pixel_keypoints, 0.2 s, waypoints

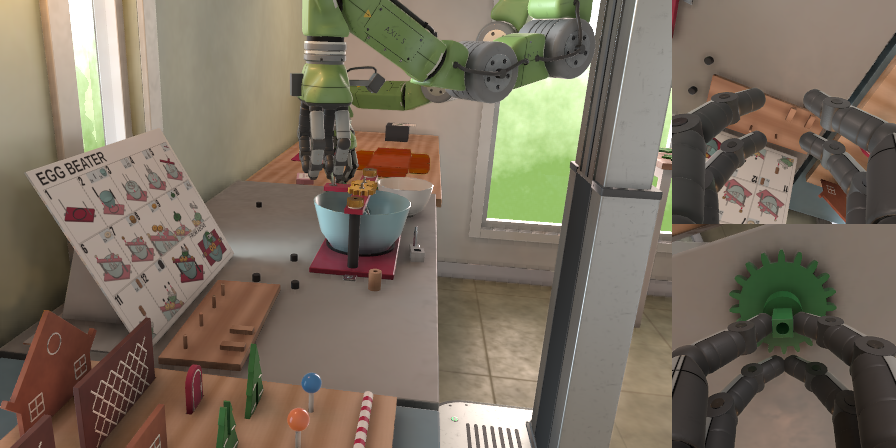R 10 -136 1737, -3 95 31, 92 14 -37, 11, tips 18 -14 146, 18 13 147, -18 6 147, -18 -7 147. L -21 -87 865, -3 95 31, 26 30 -92, 27, tips 19 21 147, 18 -21 147, -18 -21 147, -18 21 147. Base. Camera 1269, 3 -95 -31

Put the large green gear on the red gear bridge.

R504372500500430499505432501t500526486i500463477m500466476r500534476 L487290500489418497482408502t500500500m500499500r500500500 B500500500
